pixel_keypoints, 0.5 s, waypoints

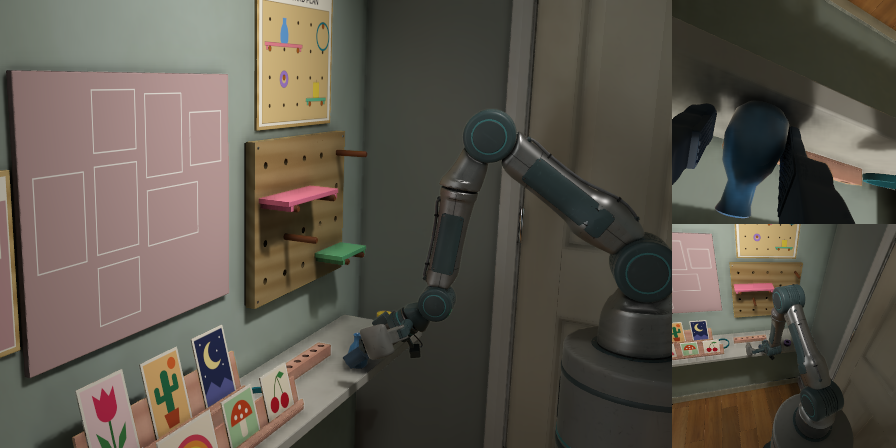R 35 311 1738, -75 57 34, -28 18 -94, 62. Base. Camera 665, 2 -98 -19

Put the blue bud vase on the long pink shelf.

R554658500518692494510706506 B500500500
